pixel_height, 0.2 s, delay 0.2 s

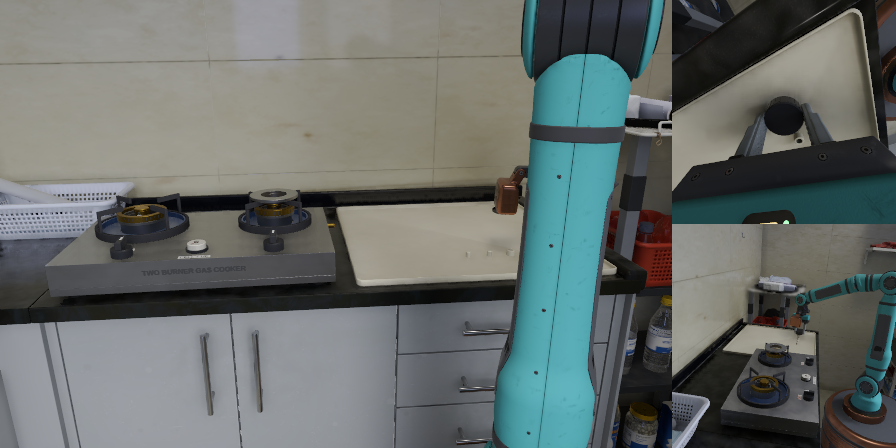R 452 373 1027, -1 100 0, -16 0 -99, 49. Camera 402, 0 30 95, 100 2 0

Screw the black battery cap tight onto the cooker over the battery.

R524210102500475499490
